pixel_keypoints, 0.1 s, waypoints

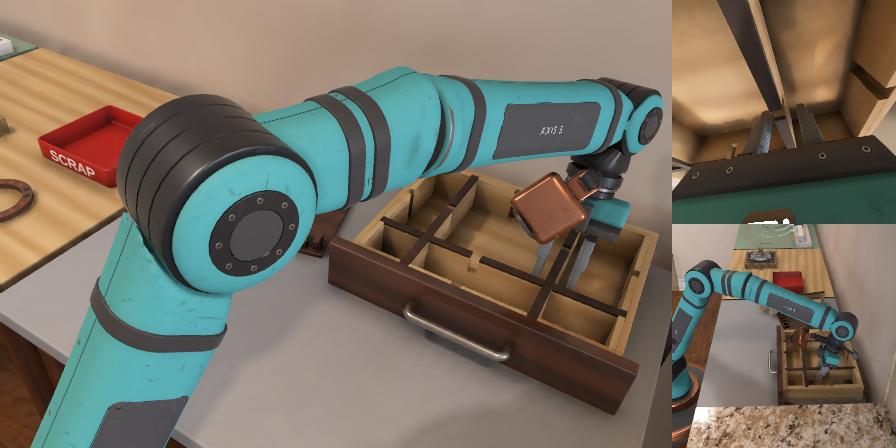R 307 68 816, -22 91 34, 85 35 -40, 36. Camera 588, 4 -79 -62

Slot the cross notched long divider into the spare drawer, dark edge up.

R755419473704533474744555474
